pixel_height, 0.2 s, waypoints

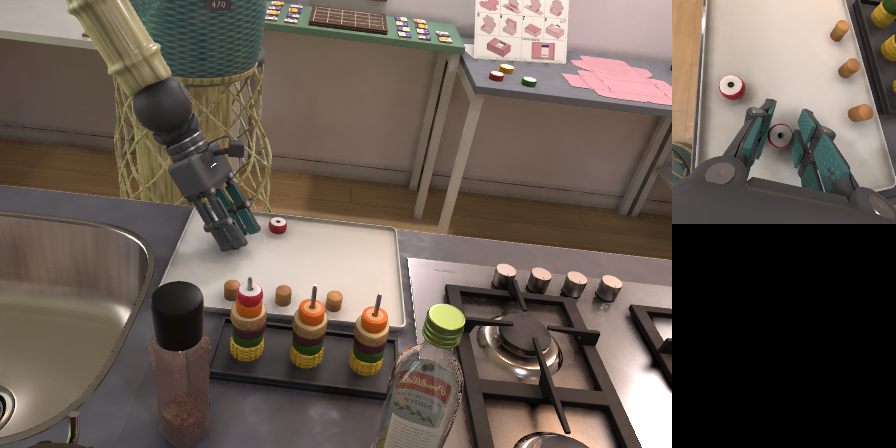R -101 558 767, 53 82 -21, -37 0 -93, 32. Base. Camera 592, 6 56 82, 99 -11 0

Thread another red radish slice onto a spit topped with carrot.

R236231033500499499498 B500500500
